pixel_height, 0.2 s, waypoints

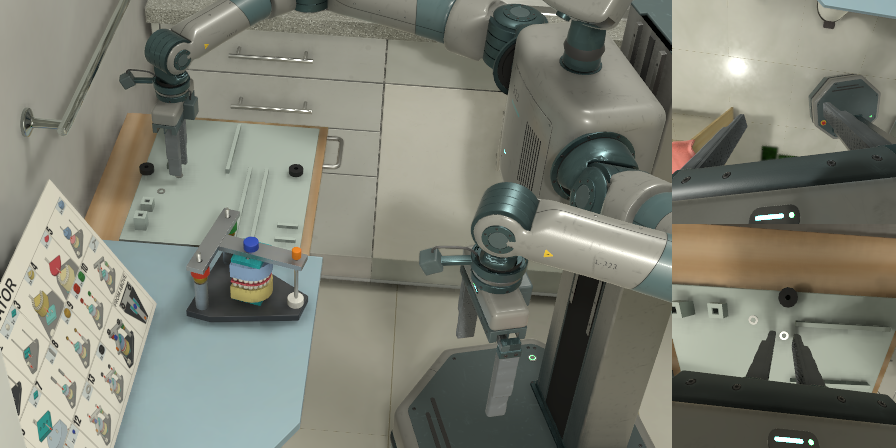R -277 1302 1689, 0 100 0, 17 0 99, 28. L 224 1065 954, 0 100 0, -19 0 98, 128. Base. Camera 1319, 2 65 76, 100 -3 0

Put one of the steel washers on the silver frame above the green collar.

R177166009 L479366254500500500500 B500500500
